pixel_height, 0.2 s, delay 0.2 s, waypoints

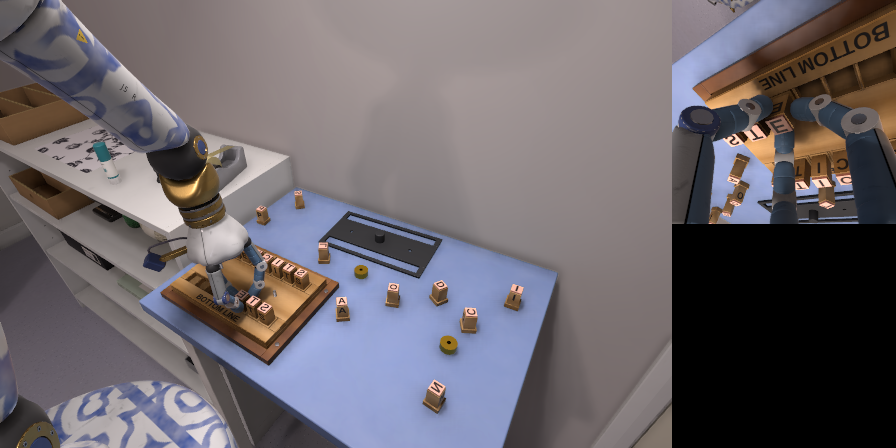R -182 456 431, 15 98 -10, 6 9 99, 19, tips 0 -19 147, 13 7 145, -16 10 147. Base. Camera 510, -3 60 80, 100 6 0

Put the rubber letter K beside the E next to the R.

R238291062500500500522t500491500i511507501m491505500 B500500500
